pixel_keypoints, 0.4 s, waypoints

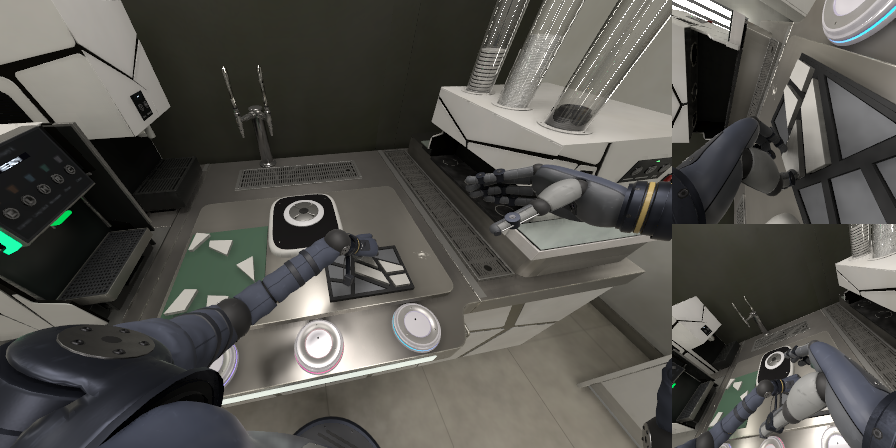R 230 -34 346, -87 26 42, 15 -67 73, 96, tips 15 -12 123, 21 106 124, 4 106 125, -13 107 122, -28 104 102. L 95 111 799, -7 29 95, -99 10 -10, 17, tips 14 -25 124, 15 -69 125, 6 -44 74, -10 -40 66, -21 -39 60. Camera 1596, 0 -73 -69

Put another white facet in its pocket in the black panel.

R751426502 L490501490478532465494522487t501517500i500483500m500500500r500500500l500500500
